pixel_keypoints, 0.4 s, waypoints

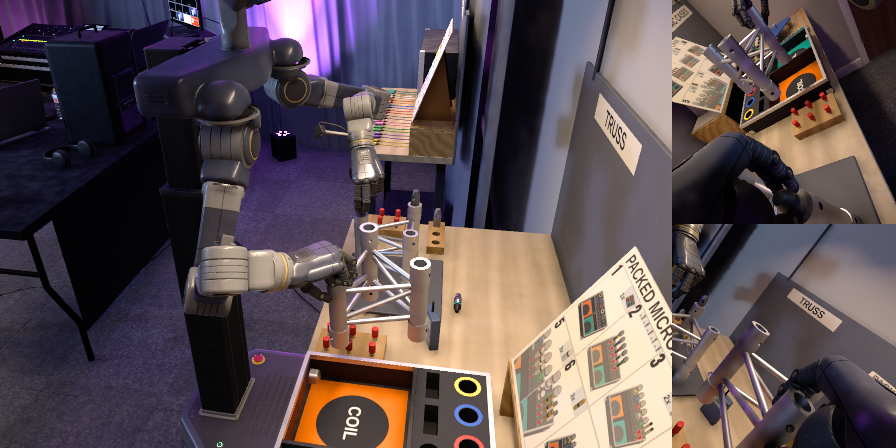R 1 108 959, 43 60 67, 71 -69 16, 30, tips 14 22 124, 24 68 125, 5 65 125, -10 43 56, -22 42 51. L 61 -46 1351, 5 87 48, -11 -48 87, 13, tips 16 -30 124, 24 -58 125, 6 -59 125, -10 -42 56, -22 -42 51. Base. Camera 861, -2 -87 -49

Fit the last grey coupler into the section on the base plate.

R467531499493599501507578498t504531490i498489498m500488494r500500500l500500500 L522402500523464502525475497t500503500i500497500m500497500r500500500l500500500 B500500500
